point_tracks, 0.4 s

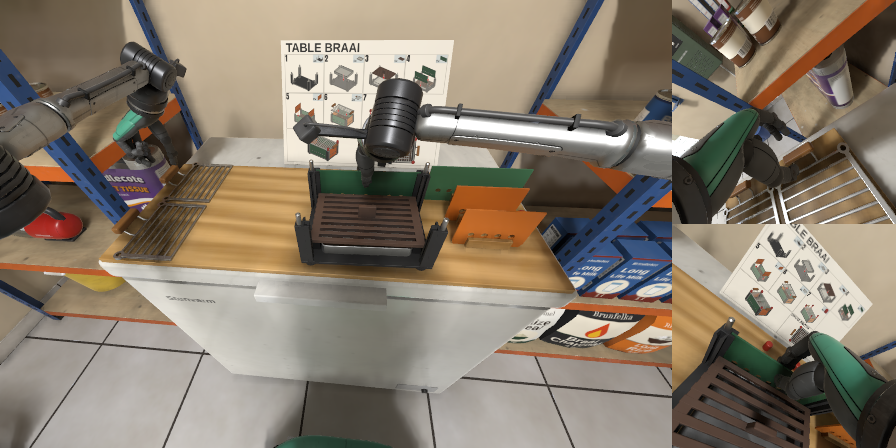R 59 -90 497, 3 56 83, 6 -83 56, 1, tips 16 38 124, 25 54 126, 7 54 125, -10 43 55, -22 42 51. L -422 -154 610, 5 70 71, 99 3 -10, 48, tips 15 -15 124, 24 -78 125, 7 -78 125, -10 -40 66, -21 -39 59. Base. Head 5 36. Camera 400, -2 -69 -72
0: (370.6, 122.5, 0.398)
1: (365.4, 180.8, 0.491)
2: (365.3, 173.2, 0.503)
3: (0.016, 0.038, 0.124)
4: (0.025, 0.054, 0.126)
5: (0.007, 0.054, 0.125)
6: (-0.010, 0.043, 0.055)
7: (-0.022, 0.042, 0.051)
10: (127.7, 107.6, 0.524)
11: (172.6, 158.8, 0.606)
12: (146.5, 158.7, 0.613)
13: (0.015, -0.015, 0.124)
14: (0.024, -0.078, 0.125)
15: (0.007, -0.078, 0.125)
16: (-0.010, -0.040, 0.066)
17: (-0.021, -0.039, 0.059)
base: (0.000, 0.000, 0.000)
head: (0.094, 0.625)

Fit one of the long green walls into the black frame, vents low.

0: (381.0, 97.9, 0.373)
1: (373.6, 169.0, 0.460)
2: (372.9, 152.0, 0.485)
3: (0.015, 0.024, 0.124)
4: (0.023, 0.070, 0.124)
5: (0.007, 0.068, 0.125)
6: (-0.010, 0.042, 0.058)
7: (-0.022, 0.041, 0.054)
10: (127.6, 107.5, 0.524)
11: (172.4, 158.7, 0.606)
12: (146.4, 158.6, 0.613)
14: (0.024, -0.079, 0.125)
